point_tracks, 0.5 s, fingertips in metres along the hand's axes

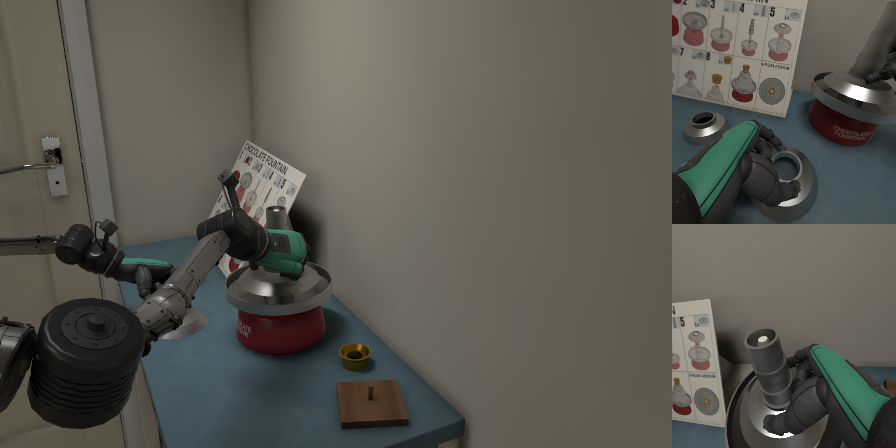R -104 70 1052, -19 44 88, 96 -11 26, 50, tips 15 2 124, 15 91 126, 6 44 75, -10 40 66, -21 39 59. L -318 164 1131, 54 83 -13, -60 27 -75, 29, tips 15 -16 124, 14 -75 125, 7 -45 63, -10 -42 57, -22 -41 51. Base. Camera 567, 0 -94 -33
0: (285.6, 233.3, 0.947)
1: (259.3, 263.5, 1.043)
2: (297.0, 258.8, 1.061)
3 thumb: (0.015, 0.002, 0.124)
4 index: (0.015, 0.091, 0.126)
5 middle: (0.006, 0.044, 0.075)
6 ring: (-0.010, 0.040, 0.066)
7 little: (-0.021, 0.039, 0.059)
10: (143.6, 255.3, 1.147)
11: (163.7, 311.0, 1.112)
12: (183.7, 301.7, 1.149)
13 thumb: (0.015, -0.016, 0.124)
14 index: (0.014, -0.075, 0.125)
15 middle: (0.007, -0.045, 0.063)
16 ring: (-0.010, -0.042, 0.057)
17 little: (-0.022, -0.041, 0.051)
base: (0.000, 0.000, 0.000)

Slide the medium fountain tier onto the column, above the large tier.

0: (302.5, 223.8, 0.882)
1: (274.0, 260.7, 0.977)
2: (315.9, 256.8, 0.993)
3 thumb: (0.015, 0.000, 0.124)
4 index: (0.015, 0.093, 0.126)
7 little: (-0.021, 0.039, 0.060)
10: (148.4, 215.2, 1.113)
11: (173.2, 270.0, 1.086)
12: (187.1, 264.2, 1.112)
13 thumb: (0.017, -0.043, 0.118)
14 index: (0.018, -0.049, 0.119)
15 middle: (0.007, -0.045, 0.062)
16 ring: (-0.011, -0.043, 0.056)
17 little: (-0.022, -0.042, 0.051)
